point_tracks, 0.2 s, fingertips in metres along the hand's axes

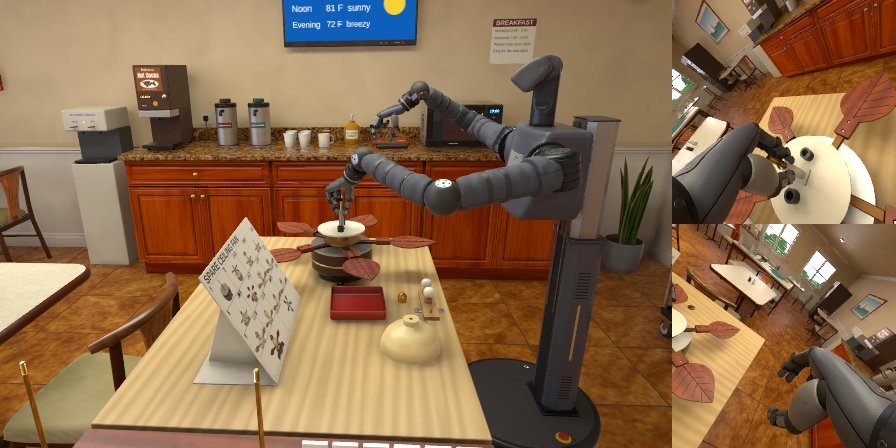R 186 -344 1833, -16 93 32, -98 -18 1, 44, tips 15 17 124, 24 76 126, 6 77 126, -10 41 66, -22 39 60. L 20 -44 1552, 0 93 36, 71 25 -66, 5, tips 15 -36 124, 24 -56 126, 5 -57 125, -10 -43 56, -22 -42 51. Base. Camera 1437, -1 -95 -32
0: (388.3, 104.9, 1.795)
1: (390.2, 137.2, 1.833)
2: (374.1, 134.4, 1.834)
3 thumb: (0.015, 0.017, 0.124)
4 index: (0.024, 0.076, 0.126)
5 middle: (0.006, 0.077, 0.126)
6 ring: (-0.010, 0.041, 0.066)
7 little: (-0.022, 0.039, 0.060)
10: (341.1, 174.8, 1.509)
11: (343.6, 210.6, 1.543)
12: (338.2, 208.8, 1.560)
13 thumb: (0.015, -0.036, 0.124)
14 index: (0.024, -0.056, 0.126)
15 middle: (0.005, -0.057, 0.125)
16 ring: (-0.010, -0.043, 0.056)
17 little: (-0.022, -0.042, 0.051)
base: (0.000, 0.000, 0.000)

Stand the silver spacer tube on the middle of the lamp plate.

0: (388.3, 104.9, 1.794)
1: (390.5, 137.3, 1.832)
2: (373.8, 134.3, 1.833)
3 thumb: (0.015, 0.013, 0.125)
4 index: (0.023, 0.081, 0.127)
5 middle: (0.006, 0.071, 0.123)
6 ring: (-0.010, 0.041, 0.065)
7 little: (-0.021, 0.039, 0.060)
10: (341.1, 174.8, 1.508)
11: (343.0, 210.4, 1.545)
12: (338.7, 209.0, 1.558)
13 thumb: (0.018, -0.053, 0.119)
14 index: (0.021, -0.044, 0.121)
15 middle: (0.005, -0.050, 0.122)
17 little: (-0.021, -0.042, 0.051)
